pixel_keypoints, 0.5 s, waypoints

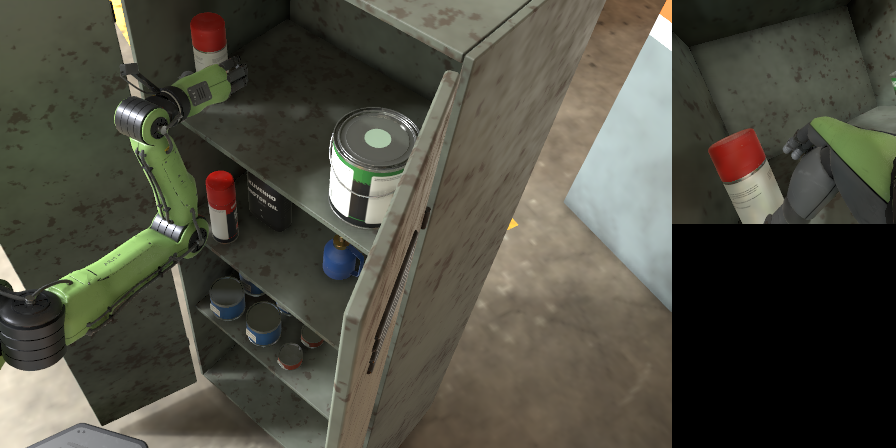R -237 -291 1271, -7 -40 91, 96 -27 -5, 90, tips 15 -6 124, 21 100 125, 4 99 125, -12 100 122. Camera 1338, 6 -62 -78

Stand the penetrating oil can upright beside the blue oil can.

R378287556348258535407253553t500500500i500500500m500500500r500500500
